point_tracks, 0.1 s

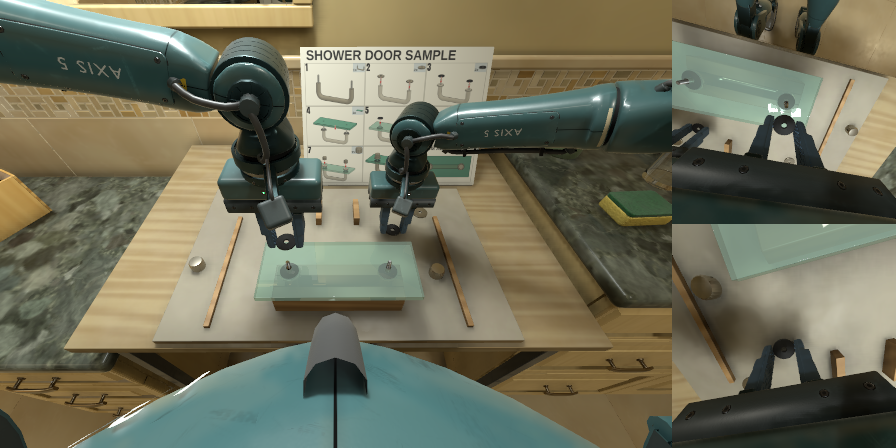R 115 5 549, 0 67 74, -100 0 0, 29. L -72 20 394, 0 67 74, -100 0 0, 28. Base. Head 0 48. Camera 450, 0 -67 -74
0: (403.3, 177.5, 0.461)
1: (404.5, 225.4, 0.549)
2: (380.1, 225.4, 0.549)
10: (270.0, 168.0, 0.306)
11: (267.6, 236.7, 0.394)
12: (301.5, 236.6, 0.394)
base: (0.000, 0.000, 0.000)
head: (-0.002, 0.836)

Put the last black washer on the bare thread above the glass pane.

0: (406.4, 162.9, 0.419)
1: (405.8, 217.3, 0.508)
2: (382.1, 217.3, 0.508)
10: (270.1, 167.9, 0.305)
11: (269.3, 236.7, 0.394)
12: (299.7, 236.7, 0.394)
